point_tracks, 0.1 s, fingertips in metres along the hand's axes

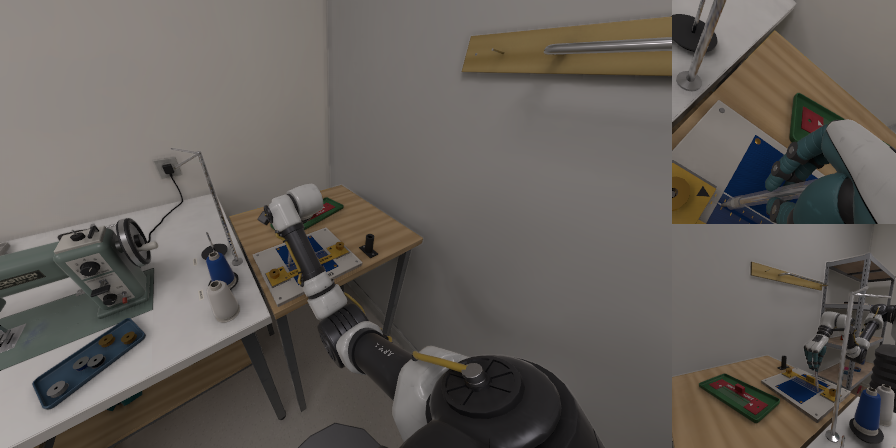R -144 57 724, 0 82 57, -54 -48 69, 2, tips 15 39 124, 25 55 125, 7 55 125, -10 43 56, -22 42 51. Base. Head -38 35. Camera 567, 0 -82 -58
0: (285.9, 208.9, 0.655)
1: (291.8, 242.5, 0.716)
2: (289.1, 238.9, 0.731)
3 thumb: (0.015, 0.039, 0.124)
4 index: (0.025, 0.055, 0.125)
5 middle: (0.007, 0.055, 0.125)
6 ring: (-0.010, 0.043, 0.056)
7 little: (-0.022, 0.042, 0.051)
base: (0.000, 0.000, 0.000)
head: (-0.657, 0.609)

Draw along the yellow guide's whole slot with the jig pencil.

0: (289.2, 208.2, 0.660)
1: (294.7, 241.5, 0.722)
2: (292.2, 238.2, 0.736)
3 thumb: (0.017, 0.053, 0.119)
4 index: (0.022, 0.048, 0.122)
5 middle: (0.006, 0.048, 0.121)
